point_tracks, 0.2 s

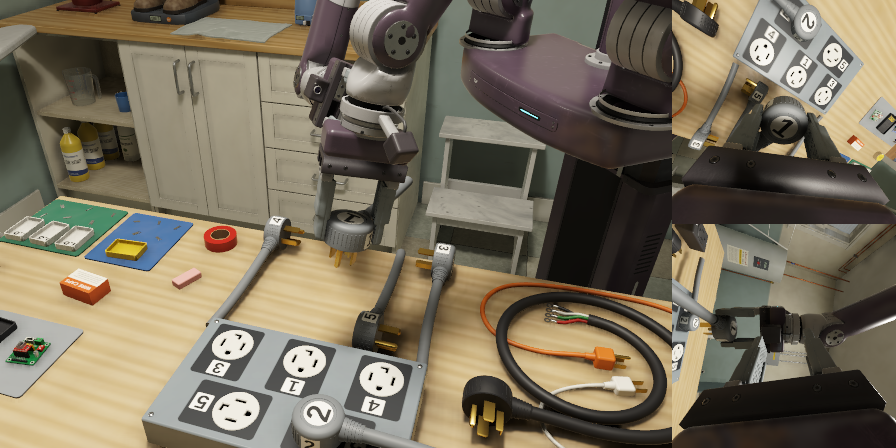R 29 -144 721, 27 39 -88, 37 -88 -28, 52. L 15 5 671, -17 89 41, -98 -10 -18, 57. Camera 578, 0 -84 -54
0: (333.1, 92.6, 0.827)
1: (347.4, 136.7, 0.732)
2: (368.9, 83.5, 0.711)
10: (366.9, 130.3, 0.622)
11: (315.4, 224.0, 0.664)
12: (378.5, 230.7, 0.678)

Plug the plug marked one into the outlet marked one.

0: (333.3, 92.8, 0.827)
1: (347.8, 136.7, 0.732)
2: (369.4, 83.6, 0.712)
10: (339.1, 172.8, 0.617)
11: (302.0, 266.0, 0.666)
12: (357.0, 264.4, 0.681)
